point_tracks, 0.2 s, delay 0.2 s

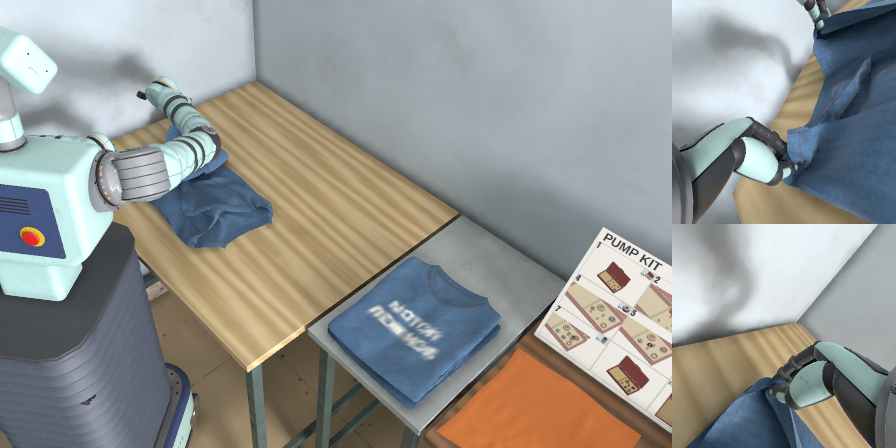R -475 -322 1873, -18 61 77, 47 -64 61, 1, tips 14 33 104, 18 46 105, 4 46 104. L -646 -161 1771, -8 62 78, 22 78 -59, 0, tips 14 -34 103, 18 -46 105, 4 -46 104. Base. Camera 1174, 5 -72 -69
0: (180.0, 88.0, 1.780)
1: (178.7, 120.2, 1.866)
2: (182.9, 116.6, 1.879)
3: (0.014, 0.033, 0.104)
4: (0.018, 0.046, 0.105)
5: (0.004, 0.046, 0.104)
10: (104.5, 137.7, 1.677)
11: (113.3, 170.2, 1.765)
12: (113.3, 165.2, 1.777)
13: (0.014, -0.034, 0.103)
14: (0.018, -0.046, 0.105)
15: (0.004, -0.046, 0.104)
base: (0.000, 0.000, 0.000)

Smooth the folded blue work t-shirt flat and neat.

0: (171.6, 92.4, 1.768)
1: (171.4, 124.2, 1.856)
2: (175.2, 120.4, 1.868)
3: (0.015, 0.050, 0.096)
4: (0.017, 0.032, 0.099)
5: (0.004, 0.042, 0.102)
10: (104.5, 137.8, 1.677)
11: (113.3, 170.3, 1.765)
12: (113.3, 165.3, 1.777)
13: (0.015, -0.050, 0.096)
14: (0.017, -0.034, 0.100)
15: (0.004, -0.042, 0.102)
